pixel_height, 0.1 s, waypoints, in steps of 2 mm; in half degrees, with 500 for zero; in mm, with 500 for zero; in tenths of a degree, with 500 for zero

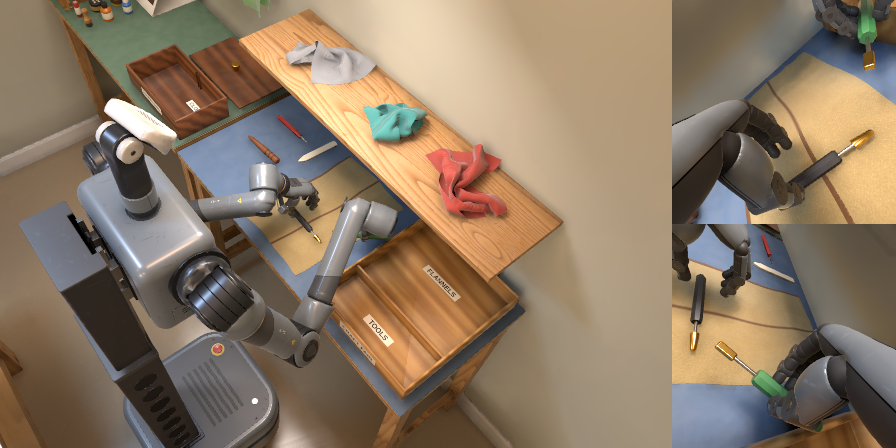R 145 1333 896, 0 100 -4, -2 4 100, 14, tips 17 30 124, 25 60 125, 6 60 125, -13 57 121. L -31 1366 994, 1 100 0, -82 1 -57, 42, tips 16 -18 124, 26 -76 125, 6 -76 125, -15 -76 121. Base. Camera 2259, 4 82 57, 100 -5 0

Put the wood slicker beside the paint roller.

R356229462501523500486t501513496i499491497m500497499r500499500 L291189449500500500499t500500500i500500500m500500500r500500500 B500500500
